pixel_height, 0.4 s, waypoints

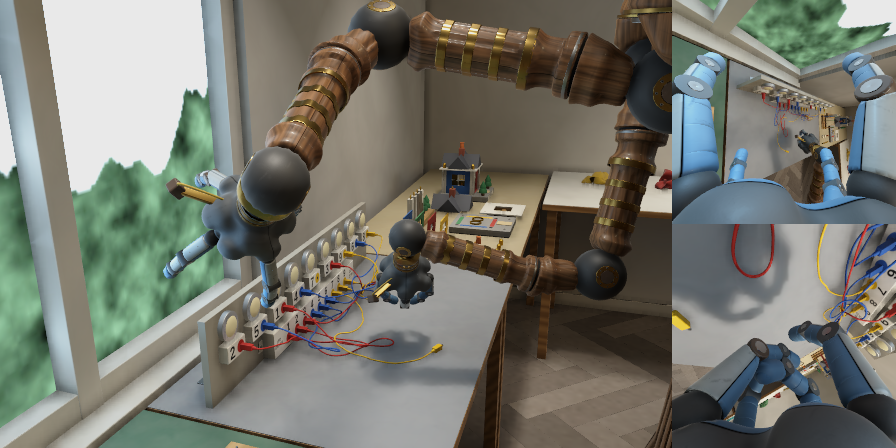R 155 651 1482, 4 79 62, 6 -62 78, 0, tips 0 18 154, 23 0 178, 0 -23 110, -23 0 178. L -170 309 955, -33 51 79, -47 -82 33, 195, tips 0 110 179, 110 0 179, 0 -110 179, -110 0 179. Base. Camera 747, -1 29 96, 100 3 0

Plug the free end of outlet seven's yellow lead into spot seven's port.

R423318076502555499500t500505493i499500499m500497504r501500499 L234238439 B500500500
